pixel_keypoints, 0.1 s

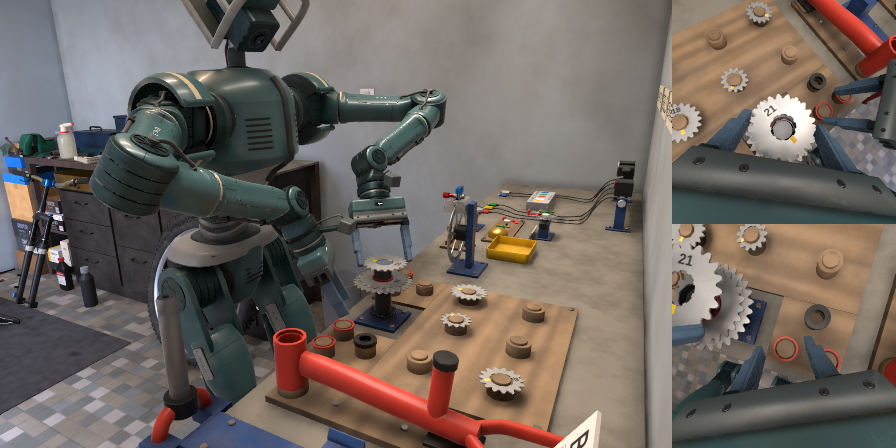R 12 145 899, 47 85 24, -4 29 -95, 55. L 97 68 959, 12 95 -29, -99 8 -15, 87. Base. Camera 469, -3 -96 -28

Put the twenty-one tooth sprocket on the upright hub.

R474534500 L537468503521554504570548502 B500500500
